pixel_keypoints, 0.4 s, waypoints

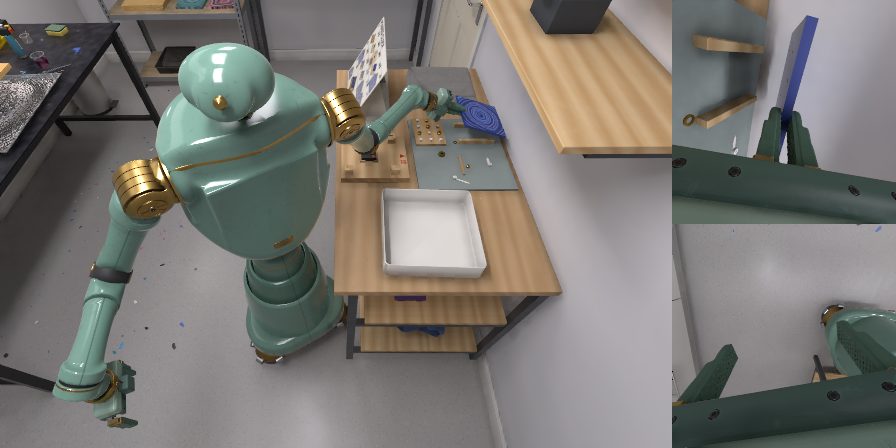R -508 430 876, 1 58 81, -34 -76 55, 110. L 482 -436 1362, 95 15 26, 30 -54 -78, 9. Base. Camera 1797, -2 -58 -82

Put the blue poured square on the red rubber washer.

R269742500 L596310455627320452625325446
